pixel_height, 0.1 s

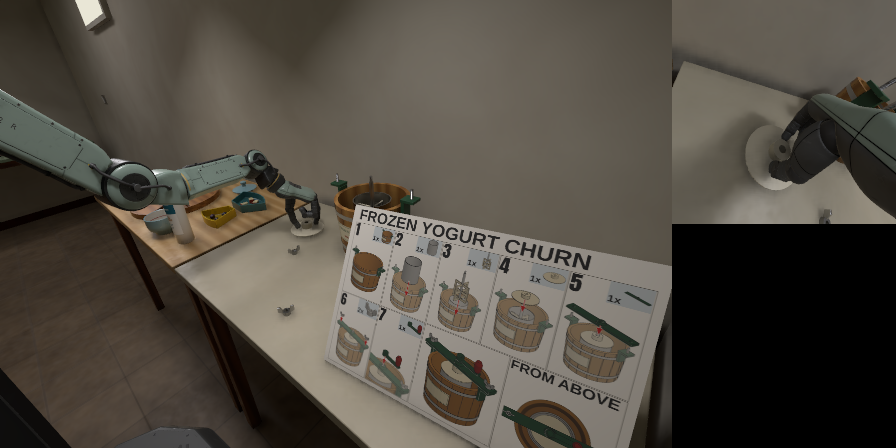R -148 472 940, 3 100 0, 97 -3 22, 26, tips 19 25 149, 19 88 150, 8 52 89, -13 48 79. Base. Camera 505, -5 46 89, 99 10 0

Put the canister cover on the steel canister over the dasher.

R306222030500500500489t500507500i501493500m500500500r500500500 B500500500
